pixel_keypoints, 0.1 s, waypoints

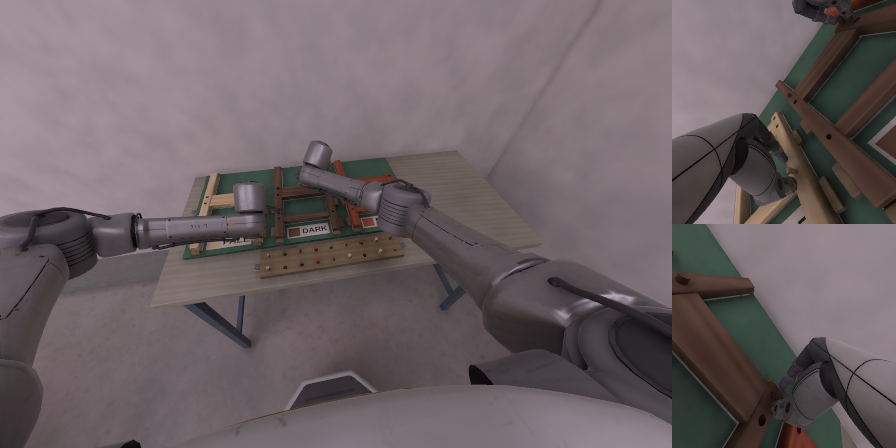R -42 -185 927, 29 51 81, -29 -76 58, 11, tips 15 31 134, 16 68 136, 7 49 72, -11 44 65. L -284 -24 790, -32 62 72, 14 78 -61, 12, tips 15 -32 134, 16 -73 135, 7 -47 73, -11 -45 65. Base. Camera 637, 0 -64 -77

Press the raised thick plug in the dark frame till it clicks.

R478399498490434502488430494t500502500i500501500m499499503r500499504 L421451497419492502420484494t499500500i500503500m500502503r500500503 B500501500
